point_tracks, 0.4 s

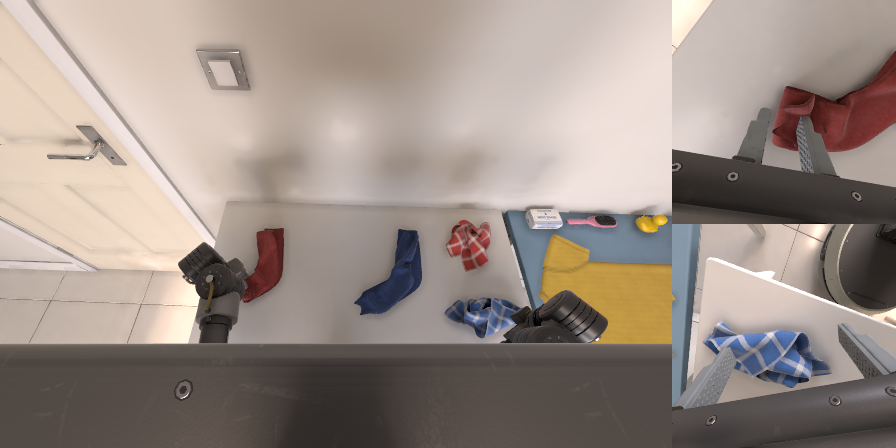R 421 271 705, 0 50 87, -86 44 -25, 110. L -281 183 837, 8 46 89, 84 -50 19, 30. Base. Head 0 60. Camera 1609, 0 -50 -87
0: (540.7, 326.1, 0.601)
1: (529.1, 321.5, 0.722)
2: (490.8, 350.8, 0.689)
10: (218.4, 274.6, 0.731)
11: (244.3, 282.6, 0.842)
12: (228.4, 292.2, 0.832)
base: (0.000, 0.000, 0.000)
head: (0.000, 1.046)

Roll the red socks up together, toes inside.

0: (540.8, 326.1, 0.602)
1: (529.2, 321.5, 0.722)
2: (490.9, 350.9, 0.689)
10: (218.8, 274.9, 0.732)
11: (244.6, 282.8, 0.843)
12: (228.8, 292.3, 0.834)
